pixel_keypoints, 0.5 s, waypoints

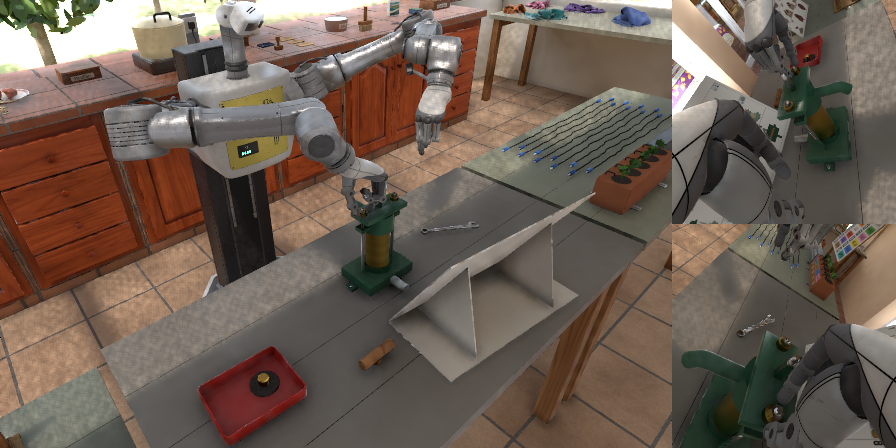R 61 -36 1006, 3 82 57, 88 -29 37, 11, tips 15 32 134, 16 70 135, 7 47 79, -11 44 71. L 223 -199 1156, 3 82 57, 34 -55 77, 12, tips 15 -31 134, 16 -70 135, 7 -47 80, -11 -43 71. Base. Camera 765, -3 -82 -57

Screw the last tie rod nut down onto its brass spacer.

R526402500521476502530472500t501505500i500496500m500500500r500500500 L590313501587377503583386498t500500500i500501500m500500499r500500500 B500500500
